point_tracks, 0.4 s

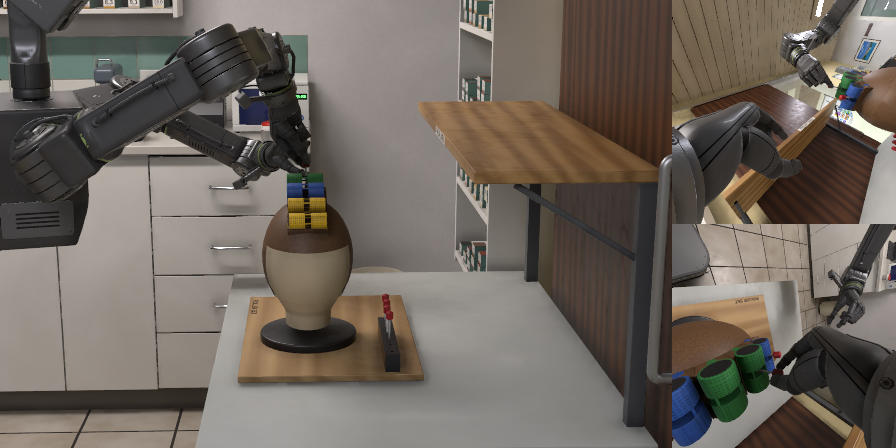R -58 -113 1983, 57 82 -4, -28 24 93, 2, tips 13 28 105, 14 49 106, 6 36 59, -9 34 53, -18 33 48. L -61 -118 2236, 72 48 -51, -2 74 67, 21, tips 12 -16 105, 12 -62 105, 6 -37 62, -8 -34 56, -18 -33 50. Camera 661, 0 -97 -23
0: (264.1, 103.9, 1.988)
1: (303.9, 157.6, 1.973)
2: (300.7, 161.2, 1.993)
3: (0.013, 0.028, 0.105)
4: (0.014, 0.049, 0.106)
5: (0.006, 0.036, 0.059)
6: (-0.009, 0.034, 0.053)
7: (-0.018, 0.033, 0.048)
10: (263.3, 137.5, 2.297)
11: (304.5, 171.7, 2.250)
12: (304.6, 155.9, 2.222)
13: (0.012, -0.016, 0.105)
14: (0.012, -0.062, 0.105)
15: (0.006, -0.037, 0.062)
16: (-0.008, -0.034, 0.056)
17: (-0.018, -0.033, 0.050)

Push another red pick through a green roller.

0: (264.0, 111.4, 1.984)
1: (303.7, 165.4, 1.970)
2: (300.8, 168.7, 1.989)
3: (0.013, 0.032, 0.104)
4: (0.014, 0.044, 0.104)
5: (0.006, 0.036, 0.060)
6: (-0.009, 0.034, 0.052)
7: (-0.017, 0.033, 0.048)
10: (263.2, 137.4, 2.297)
11: (304.5, 171.7, 2.250)
12: (304.6, 155.9, 2.222)
17: (-0.018, -0.033, 0.051)
